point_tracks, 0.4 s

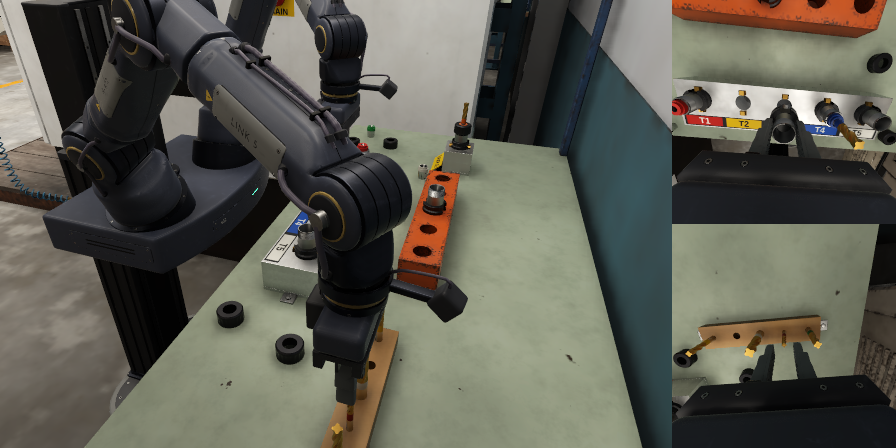R 17 170 500, -1 85 53, -31 50 -81, 27. L 6 -121 880, -1 85 53, -31 51 -81, 32. Base. Camera 1369, 1 -85 -53
0: (353.7, 294.7, 0.436)
1: (356.0, 362.5, 0.519)
2: (343.9, 395.8, 0.481)
10: (339.0, 98.1, 0.816)
11: (334.2, 165.4, 0.859)
12: (342.2, 154.8, 0.900)
base: (0.000, 0.000, 0.000)

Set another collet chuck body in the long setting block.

0: (352.9, 309.5, 0.445)
1: (355.3, 373.9, 0.527)
2: (343.4, 407.5, 0.490)
10: (339.6, 109.8, 0.826)
11: (337.3, 172.2, 0.882)
12: (340.3, 167.9, 0.898)
